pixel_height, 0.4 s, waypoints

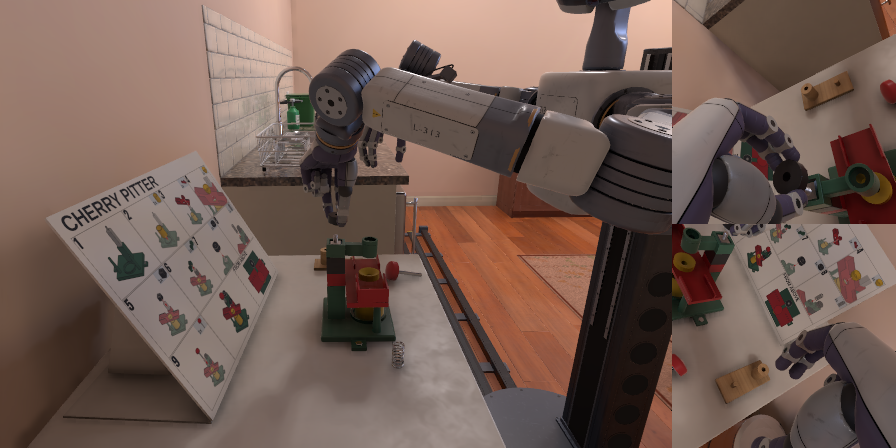R 104 169 910, 0 100 0, -82 0 -57, 62, tips 15 8 125, 24 85 126, 6 86 125, -10 40 66, -21 39 59. L 1 208 646, 0 100 1, 25 1 -97, 23, tips 15 -28 124, 24 -65 125, 6 -67 125, -10 -42 56, -22 -42 51. Camera 402, 0 33 94, 100 1 0

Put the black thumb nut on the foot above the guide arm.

R384157233500500500499t500500500i500500500m500500500r500500499l499500500 L334220183500499500485t502482494i499509497m500510496r500500500l501500501
